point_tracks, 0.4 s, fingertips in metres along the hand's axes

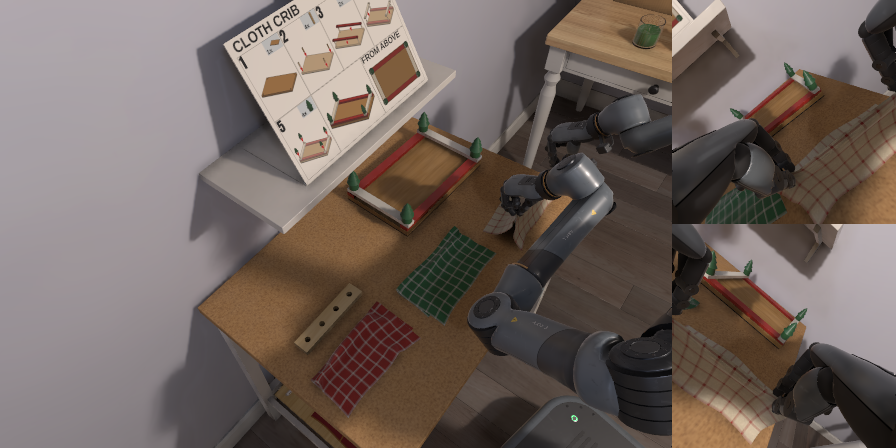R 572 -161 1298, 8 63 77, -76 -46 45, 0, tips 16 35 125, 24 51 125, 6 49 125, -14 42 56. L 438 -38 1213, 10 63 77, 72 49 -49, 0, tips 16 -37 125, 24 -52 125, 6 -49 125, -14 -43 56. Base. Camera 1058, -9 -63 -77
0: (568.5, 124.8, 1.205)
1: (559.3, 162.4, 1.294)
2: (551.8, 159.3, 1.303)
3 thumb: (0.016, 0.035, 0.125)
4 index: (0.024, 0.051, 0.125)
5 middle: (0.006, 0.049, 0.125)
6 ring: (-0.014, 0.042, 0.056)
10: (525.7, 172.4, 1.121)
11: (519.6, 209.4, 1.208)
12: (512.2, 205.5, 1.218)
13 thumb: (0.016, -0.037, 0.125)
14 index: (0.024, -0.052, 0.125)
15 middle: (0.006, -0.049, 0.125)
16 ring: (-0.014, -0.043, 0.056)
base: (0.000, 0.000, 0.000)

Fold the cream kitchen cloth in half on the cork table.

0: (575.6, 116.8, 1.180)
1: (565.8, 155.8, 1.268)
2: (558.2, 152.7, 1.277)
3 thumb: (0.018, 0.052, 0.119)
4 index: (0.023, 0.042, 0.122)
5 middle: (0.006, 0.040, 0.121)
6 ring: (-0.013, 0.042, 0.057)
10: (532.1, 165.6, 1.095)
11: (525.5, 204.1, 1.182)
12: (517.9, 200.1, 1.192)
13 thumb: (0.018, -0.055, 0.119)
14 index: (0.023, -0.042, 0.122)
15 middle: (0.006, -0.042, 0.121)
16 ring: (-0.013, -0.042, 0.056)
